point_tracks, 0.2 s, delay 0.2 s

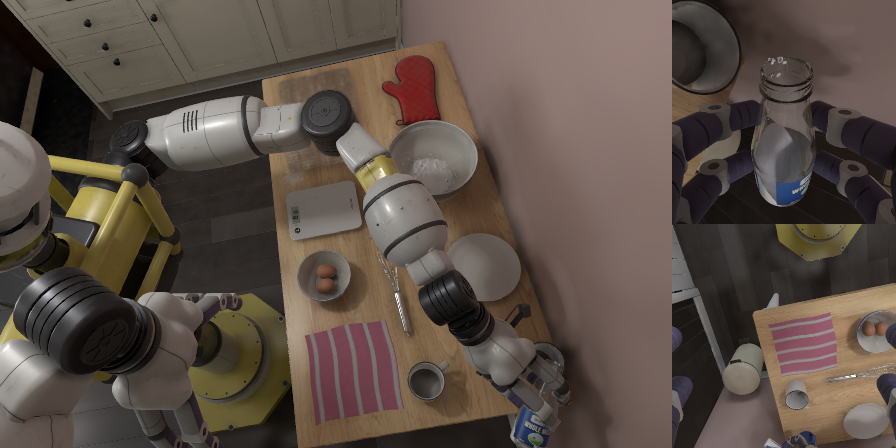R -215 244 769, 15 44 89, 4 -90 44, 202, tips 29 -117 235, 29 116 235, -29 116 235, -29 -116 235. L 437 374 983, 66 69 29, 30 11 -95, 41, tips 30 34 233, 29 -33 233, -29 -43 234, -29 43 234. Camera 2014, -14 -44 -89
0: (173.4, 356.6, 0.662)
1: (195.0, 443.1, 0.720)
2: (216.2, 304.7, 0.817)
3: (0.029, -0.117, 0.235)
4: (0.029, 0.116, 0.235)
5: (-0.029, 0.116, 0.235)
6: (-0.029, -0.116, 0.235)
10: (508.6, 364.6, 0.948)
11: (550.2, 405.4, 0.954)
12: (529.4, 391.8, 1.012)
13: (0.030, 0.034, 0.233)
14: (0.029, -0.033, 0.233)
15: (-0.029, -0.043, 0.234)
16: (-0.029, 0.043, 0.234)

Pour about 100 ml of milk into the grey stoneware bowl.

0: (173.1, 356.4, 0.662)
1: (194.8, 443.0, 0.720)
2: (215.9, 304.6, 0.817)
10: (508.1, 364.0, 0.947)
11: (547.3, 403.4, 0.959)
12: (531.6, 393.3, 1.003)
13: (0.030, 0.020, 0.229)
14: (0.030, -0.009, 0.225)
15: (-0.029, -0.006, 0.221)
16: (-0.029, 0.006, 0.221)
